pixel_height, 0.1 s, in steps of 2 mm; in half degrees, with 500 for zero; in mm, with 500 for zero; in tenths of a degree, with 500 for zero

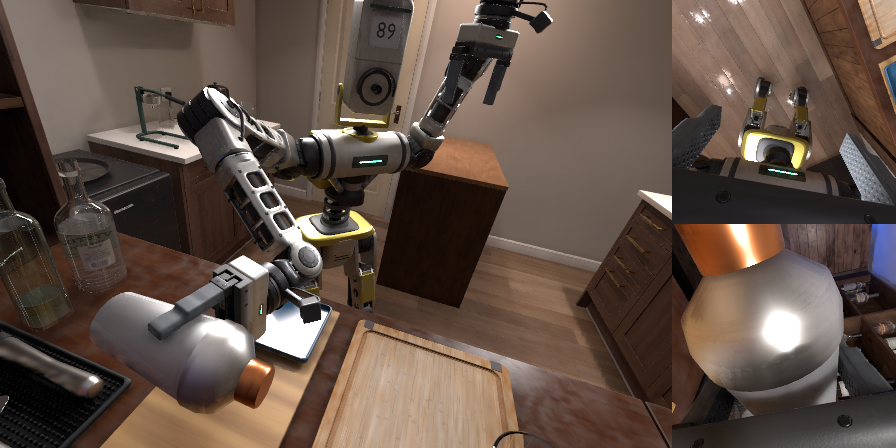R -140 299 225, -55 -1 -83, 3 -100 -1, 77. L 278 61 685, 0 100 0, -88 0 -48, 110. Base. Camera 1465, 5 48 87, 99 -11 0

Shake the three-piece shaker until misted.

R171353583500500500490 L470097702500500500500 B500500500
